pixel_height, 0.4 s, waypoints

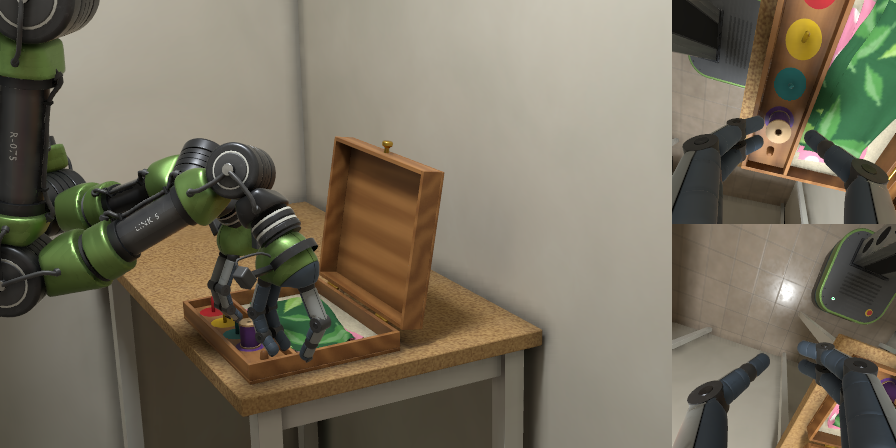R -78 552 1331, 0 100 0, -78 0 63, 30, tips 0 -24 145, 12 23 146, -12 23 147. L -155 591 1588, 0 100 0, 80 0 60, 44, tips 0 31 145, 12 -30 147, -12 -30 147. Base. Camera 674, -1 28 96, 100 4 0

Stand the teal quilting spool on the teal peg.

R291344122500500500500t500500500i500500500m500500500 L256261103501489500503t500501500i500499500m500499500 B500500500
